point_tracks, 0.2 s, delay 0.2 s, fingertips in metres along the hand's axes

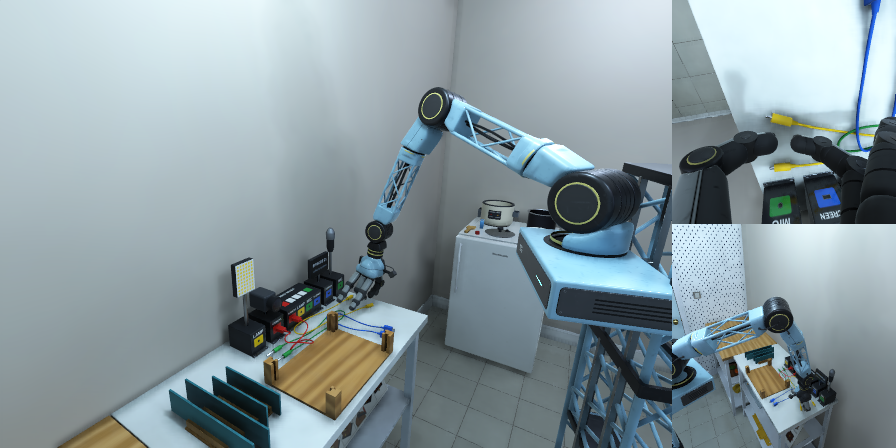R 121 286 1415, -14 95 28, -70 11 -71, 15, tips 0 -20 158, 30 122 159, 0 18 160, -30 125 156. Camera 710, 1 -96 -28
0: (371.2, 268.4, 1.381)
1: (368.9, 295.5, 1.427)
2: (363.2, 297.8, 1.403)
3 thumb: (0.000, -0.020, 0.158)
4 index: (0.030, 0.122, 0.159)
5 middle: (0.000, 0.018, 0.160)
6 ring: (-0.030, 0.125, 0.156)

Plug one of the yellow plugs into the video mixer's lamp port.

0: (368.8, 268.5, 1.373)
1: (370.7, 295.4, 1.422)
2: (361.6, 297.6, 1.402)
3 thumb: (0.000, -0.024, 0.158)
4 index: (0.030, 0.125, 0.157)
5 middle: (0.000, 0.022, 0.160)
